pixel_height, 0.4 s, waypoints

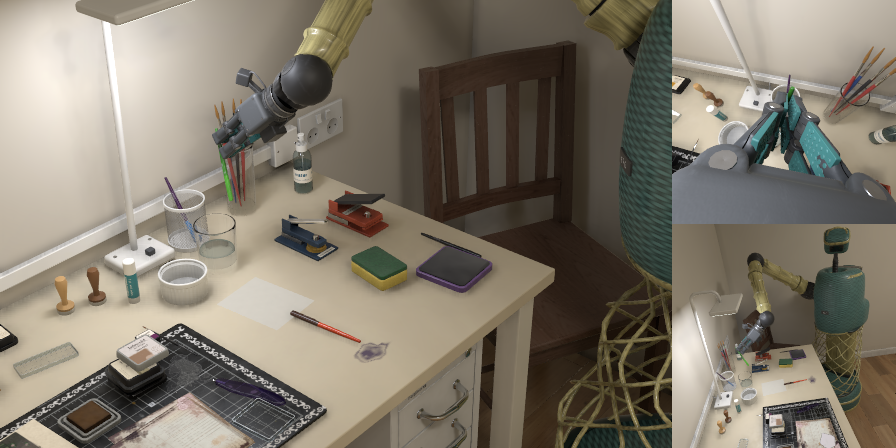R -221 826 1699, -66 66 35, 62 23 75, 4. Camera 1073, -1 51 86, 100 3 0

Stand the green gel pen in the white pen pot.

R175141222511489495496
